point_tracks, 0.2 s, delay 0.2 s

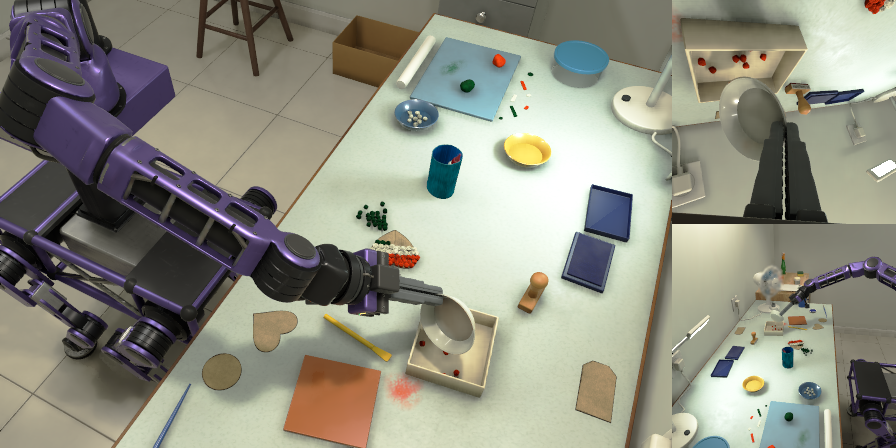R 138 102 830, 81 21 55, 3 -95 32, 2. Camera 828, 0 -64 -77
0: (366.0, 281.8, 0.765)
1: (432.1, 302.4, 0.827)
2: (431.7, 287.1, 0.834)

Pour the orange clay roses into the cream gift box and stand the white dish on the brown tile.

0: (361.9, 268.5, 0.756)
1: (415.8, 308.4, 0.823)
2: (416.2, 295.4, 0.833)
